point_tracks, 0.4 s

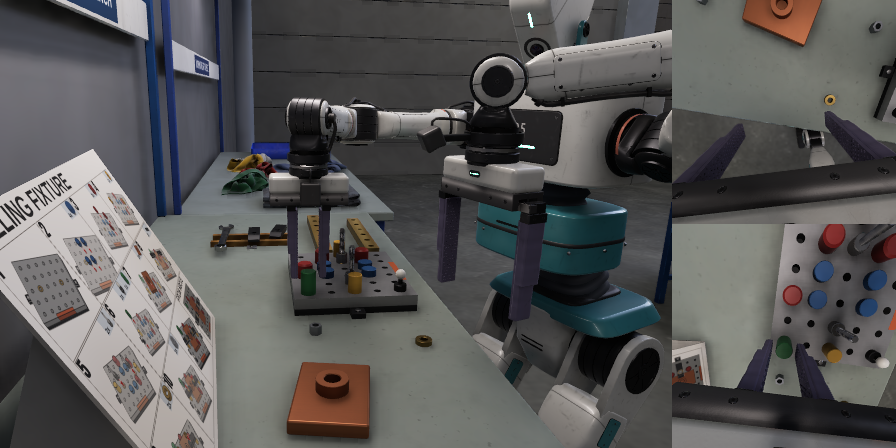R -48 79 900, -2 97 24, 99 -2 13, 37. L 186 84 672, -2 97 25, -43 -23 87, 128. Base. Camera 372, 2 -97 -25
0: (307.5, 200.7, 0.870)
1: (290.8, 269.1, 0.896)
2: (323.5, 268.2, 0.903)
10: (487.1, 197.0, 0.642)
11: (443.7, 270.6, 0.736)
12: (521.7, 309.6, 0.607)
base: (0.000, 0.000, 0.000)

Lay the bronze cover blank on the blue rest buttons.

0: (304.2, 160.1, 0.897)
1: (288.1, 227.7, 0.923)
2: (319.9, 227.1, 0.931)
10: (487.0, 196.9, 0.642)
11: (443.7, 270.5, 0.736)
12: (521.6, 309.6, 0.607)
